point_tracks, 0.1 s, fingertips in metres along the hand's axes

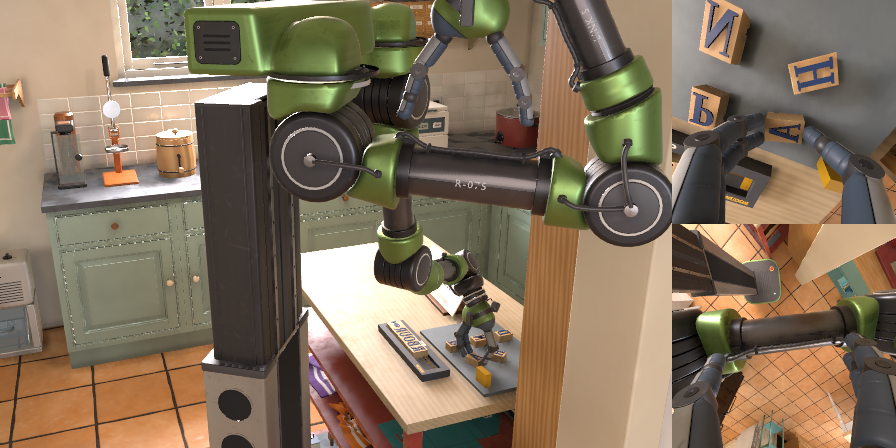R 159 -140 861, 1 94 33, 96 8 -26, 126, tips 0 -75 146, 12 74 147, -12 74 147. L 362 339 1821, 0 94 35, 63 27 -73, 40, tips 0 29 145, 12 -28 146, -12 -28 147. Base. Camera 1791, -1 -94 -33
0: (469.6, 6.1, 0.821)
1: (405.5, 106.2, 0.879)
2: (525.9, 110.7, 0.842)
3 thumb: (0.000, -0.075, 0.146)
4 index: (0.012, 0.074, 0.147)
5 middle: (-0.012, 0.074, 0.147)
10: (478.0, 312.3, 1.780)
11: (483.7, 358.4, 1.799)
12: (465.8, 348.9, 1.843)
13 thumb: (0.000, 0.029, 0.145)
14 index: (0.012, -0.028, 0.146)
15 middle: (-0.012, -0.028, 0.147)
base: (0.000, 0.000, 0.000)

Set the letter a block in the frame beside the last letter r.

0: (469.6, 6.2, 0.820)
1: (405.4, 106.3, 0.879)
2: (525.9, 110.8, 0.842)
10: (478.0, 312.5, 1.780)
11: (481.0, 357.1, 1.806)
12: (468.3, 350.4, 1.838)
13 thumb: (0.000, 0.012, 0.140)
14 index: (0.012, -0.015, 0.143)
15 middle: (-0.012, -0.015, 0.144)
